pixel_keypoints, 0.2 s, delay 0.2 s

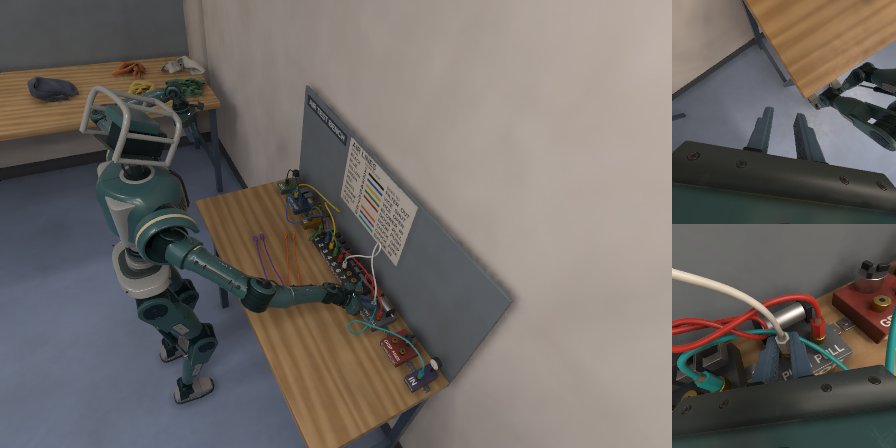R 134 302 1543, 79 29 54, 19 72 -67, 15. L -615 -376 1771, 15 76 63, -28 65 -71, 27. Base. Camera 1344, 13 -70 -70

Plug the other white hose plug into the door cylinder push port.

R510608500533615498535621504 L348331500356373500362365500 B500500500
